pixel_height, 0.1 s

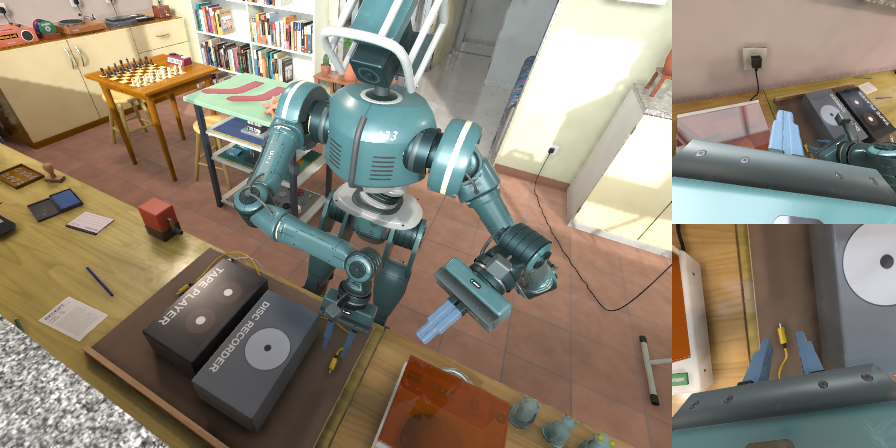R 34 688 376, -23 91 -35, -93 -9 37, 34. L 164 466 279, -73 50 -46, -54 -1 84, 0. Base. Camera 767, 3 66 75, 100 -5 0

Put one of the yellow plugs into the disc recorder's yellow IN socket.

R333354050500500500500 L425333302 B500500500
